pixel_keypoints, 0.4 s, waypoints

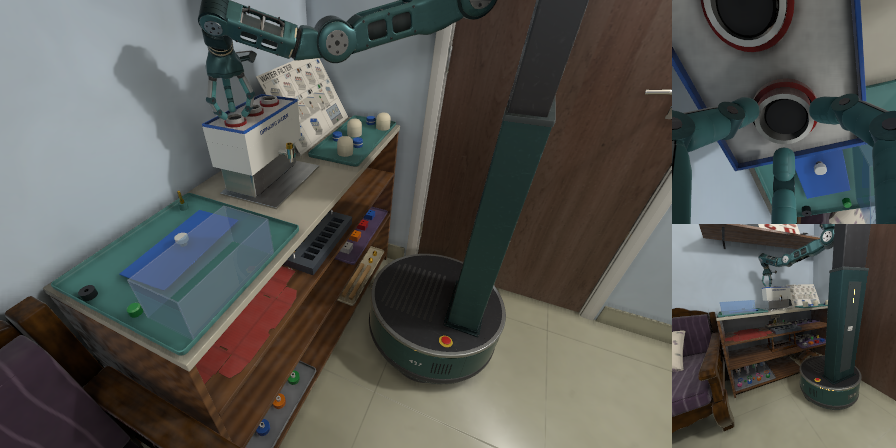R -278 -306 949, 2 79 61, 34 57 -75, 44, tips 0 -30 152, 27 15 152, -26 15 152. Base. Camera 1362, -2 -79 -61

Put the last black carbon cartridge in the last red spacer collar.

R394232502401300505405311499t500499500i500500500m499500500 B500500500
